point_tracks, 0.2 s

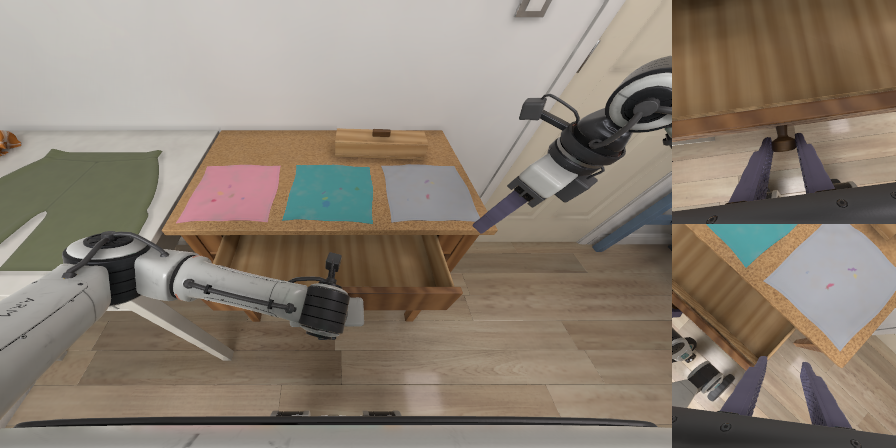R 310 -10 475, -11 49 86, 82 -44 36, 49. L -16 216 568, 0 38 93, 100 -1 1, 33. Base. Head 0 50. Camera 1296, 0 -64 -77
0: (541.4, 178.9, 0.372)
1: (479.1, 225.7, 0.463)
2: (499.7, 210.7, 0.487)
10: (326.7, 311.7, 0.457)
11: (339.4, 313.3, 0.568)
12: (317.1, 313.5, 0.568)
base: (0.000, 0.000, 0.000)
head: (-0.001, 0.874)

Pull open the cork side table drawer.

0: (542.2, 179.1, 0.370)
1: (479.6, 225.9, 0.462)
2: (500.1, 210.9, 0.486)
10: (328.0, 324.1, 0.440)
11: (333.7, 324.2, 0.550)
12: (324.9, 324.3, 0.550)
head: (0.002, 0.873)
